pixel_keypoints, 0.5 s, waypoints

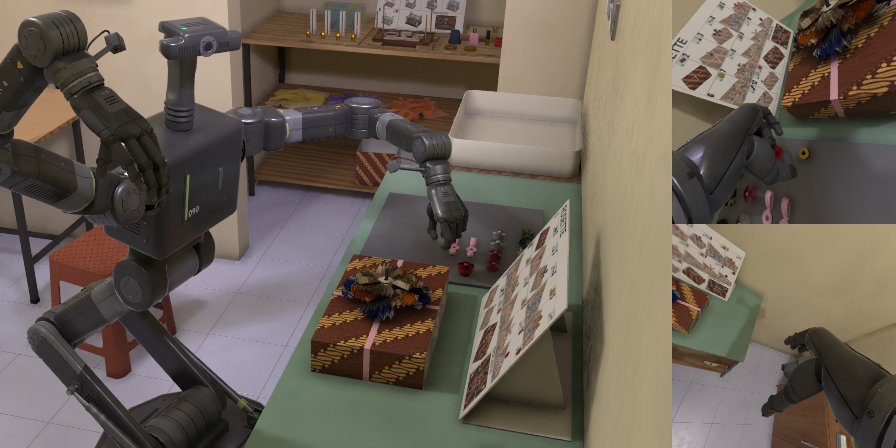R -296 -65 1220, -1 89 45, 87 23 -43, 96, tips 15 -12 123, 21 106 124, 4 106 125, -13 107 122, -28 104 102. L 233 48 1899, -1 89 45, -32 -43 84, 16, tips 17 -25 107, 17 -69 108, 7 -44 74, -10 -40 66, -21 -39 59. Base. Camera 977, 1 -89 -45

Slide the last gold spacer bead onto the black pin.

R288314500 L603505521595568521604581519t500500500i500500500m500500500r500500500l500500500 B500500500
